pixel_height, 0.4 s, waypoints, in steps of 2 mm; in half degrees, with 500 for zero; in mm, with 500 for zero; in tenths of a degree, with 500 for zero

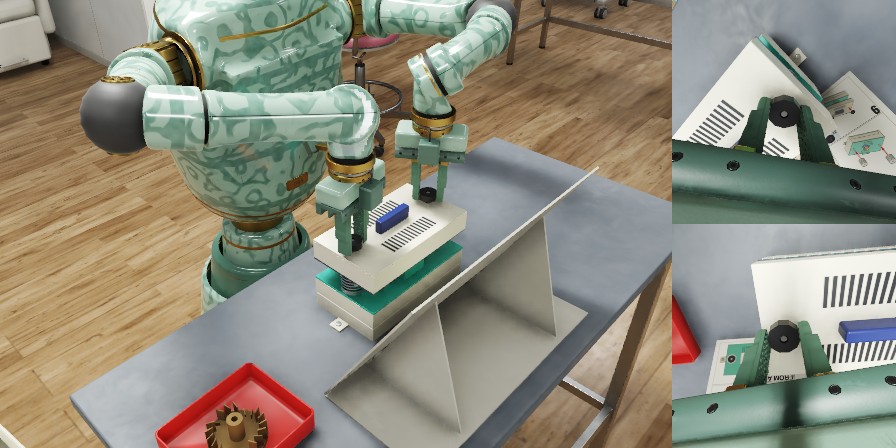R 9 577 766, 1 100 0, 59 -1 80, 30. L 140 577 895, 0 100 -1, 97 0 -23, 29. Base. Camera 1536, -2 58 81, 100 3 0

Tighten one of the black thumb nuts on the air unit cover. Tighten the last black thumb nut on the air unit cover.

R351239480500569501470 L427192479500569500490 B500500500
